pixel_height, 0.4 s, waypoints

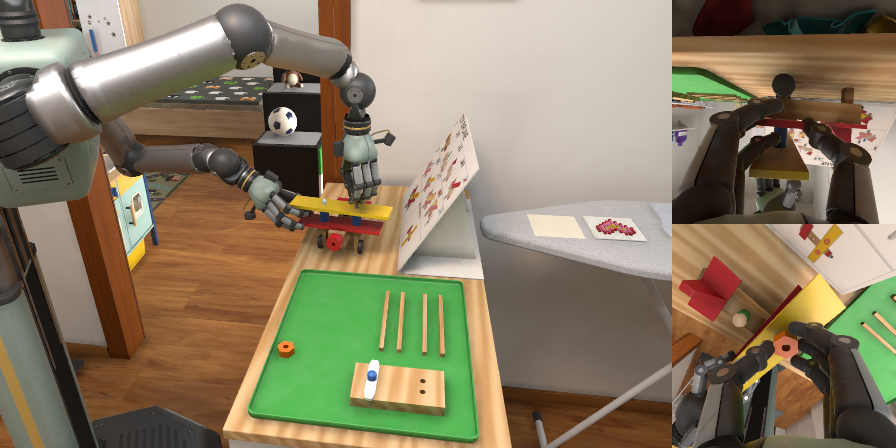R 41 500 1091, 0 100 -1, 52 0 -85, 24, tips 0 -19 146, 23 14 146, 0 22 147, -23 14 146. L -88 581 1131, 82 51 -26, 30 0 95, 48, tips 0 29 144, 23 -10 143, 0 -36 148, -23 -10 143. Base. Camera 659, -1 47 88, 100 1 0

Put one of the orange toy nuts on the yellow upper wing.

R355193158500500500485t500506498i500499500m500491497r500500500 L302216077500500500485t500482494i500499500m500530493r500501500 B500500500
